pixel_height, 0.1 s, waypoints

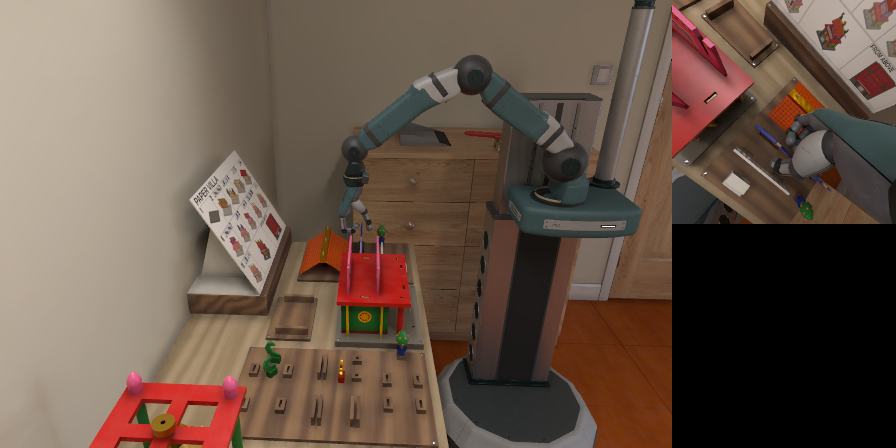R 83 607 1291, 61 79 -4, -79 61 5, 10, tips 15 40 124, 23 64 94, 5 66 99. Base. Camera 745, 0 42 91, 100 1 0

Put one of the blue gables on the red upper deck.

R365230130500500501499t500501500i500500500m500500500 B500500500
